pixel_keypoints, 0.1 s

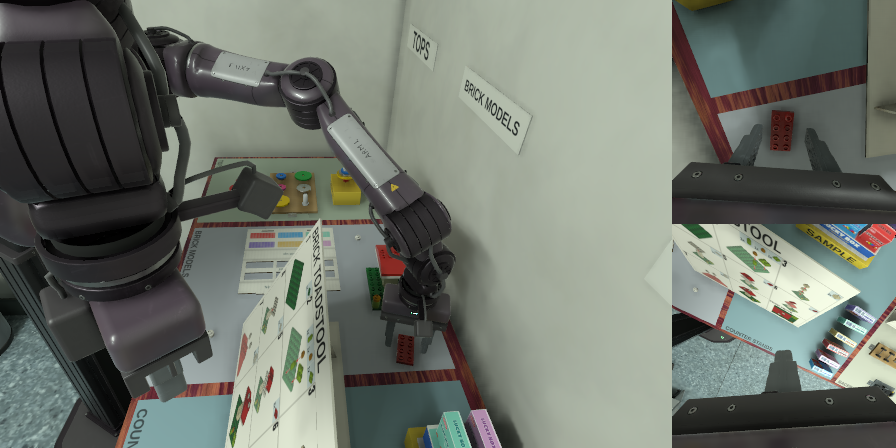R -130 120 302, -4 81 59, 62 48 -62, 0. L 131 219 727, -4 81 59, -98 -16 14, 54. Base. Camera 642, 4 -80 -59

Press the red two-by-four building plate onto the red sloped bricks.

R290558500327713504338748495 L580613508551673507587684509 B500500500
